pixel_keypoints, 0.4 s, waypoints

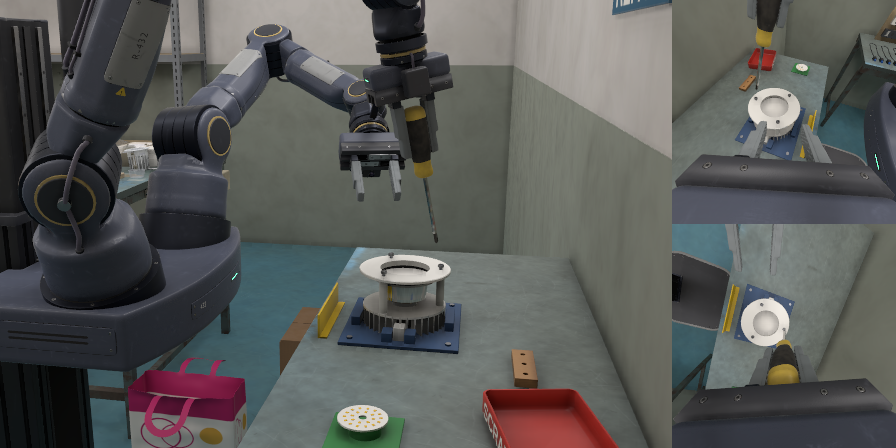R 117 -110 1022, 20 92 33, 95 -26 16, 29. L 69 -52 1171, 7 75 -66, -100 2 -9, 48. Base. Camera 415, 0 -97 -24

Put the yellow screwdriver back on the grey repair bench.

R552285429566409461573396465 L548371474529447474572448470 B500500500
